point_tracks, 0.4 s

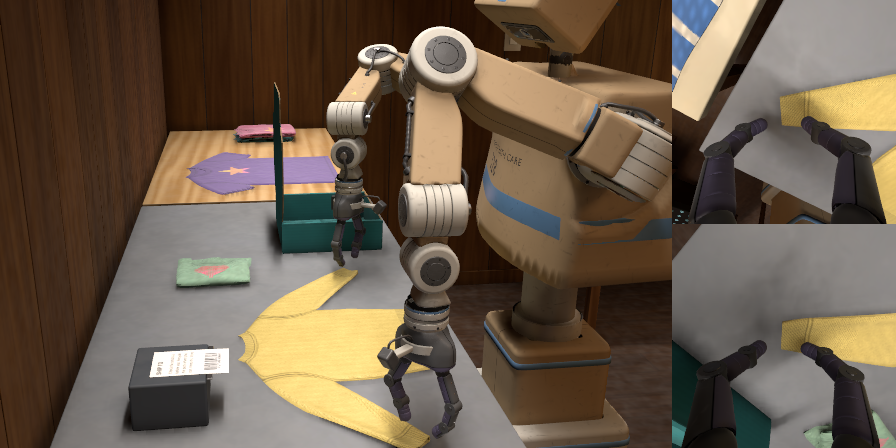R 27 71 1652, 0 95 31, -52 27 -81, 39, tips 0 -29 146, 0 28 147. L 119 272 1039, 0 95 31, -73 -22 65, 39, tips 0 28 146, 0 -27 147. Base. Camera 628, 0 -95 -32
0: (347.6, 203.0, 1.614)
1: (353.9, 250.9, 1.676)
2: (340.3, 259.1, 1.627)
3: (0.000, -0.029, 0.146)
4: (0.000, 0.028, 0.147)
10: (424.1, 341.1, 1.002)
11: (403.9, 410.6, 1.058)
12: (438.0, 427.1, 1.020)
13: (0.000, 0.028, 0.146)
14: (0.000, -0.027, 0.147)
base: (0.000, 0.000, 0.000)

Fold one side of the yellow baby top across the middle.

0: (348.0, 207.9, 1.613)
1: (354.0, 255.6, 1.675)
2: (340.3, 263.9, 1.627)
3: (0.000, -0.028, 0.145)
10: (423.9, 341.8, 1.002)
11: (403.6, 411.2, 1.059)
12: (437.6, 427.8, 1.020)
13: (0.000, 0.028, 0.147)
